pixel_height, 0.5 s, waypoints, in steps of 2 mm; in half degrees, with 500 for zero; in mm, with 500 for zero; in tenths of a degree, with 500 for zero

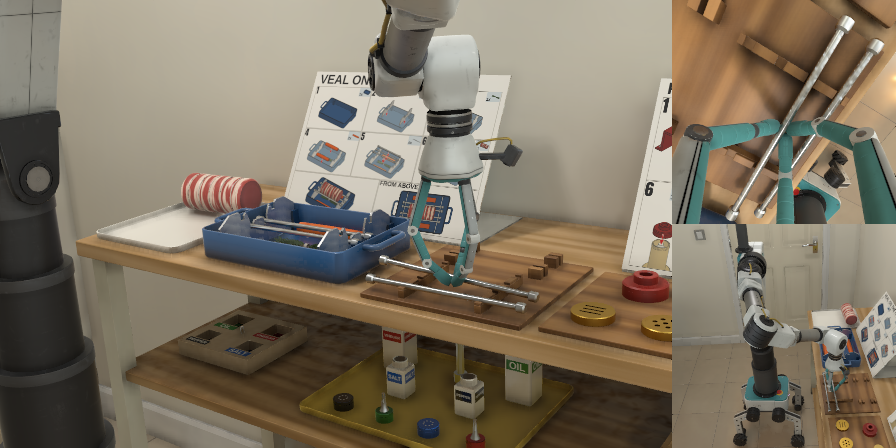R 137 416 1123, 0 100 0, -60 0 -80, 6, tips 0 -11 199, 6 5 198, -6 5 198. Base. Camera 1251, -2 28 96, 100 6 0

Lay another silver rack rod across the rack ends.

R413225450500500500494t500506498i497496499m502497499 B500500500
